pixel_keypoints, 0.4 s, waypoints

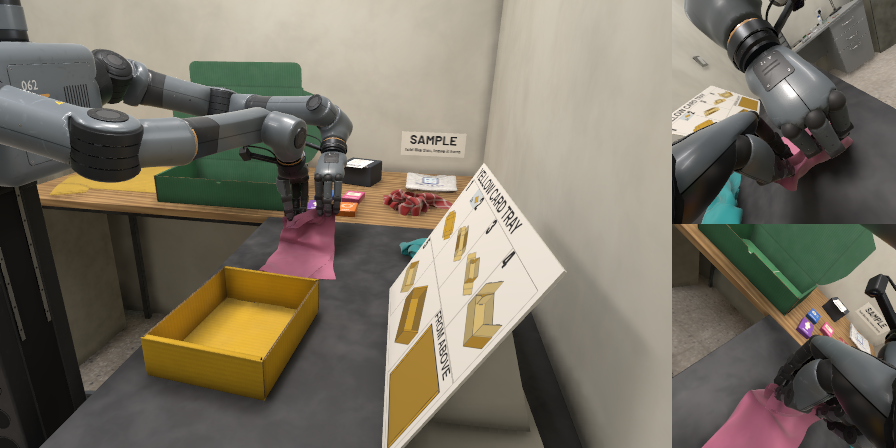R -108 -24 1068, 2 96 26, 6 -26 96, 0, tips 16 39 123, 24 54 125, 6 54 125, -13 48 121. L -29 -35 1067, -2 98 21, 5 -21 98, 0, tips 16 -37 125, 24 -53 126, 6 -52 126, -13 -47 121. Base. Camera 444, 1 -93 -35

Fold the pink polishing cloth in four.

R456411533458486534459483533t502508497i499494498m500497498r500500500 L492405535491477534491479535t502483494i499511496m500507497r500500500 B500500500
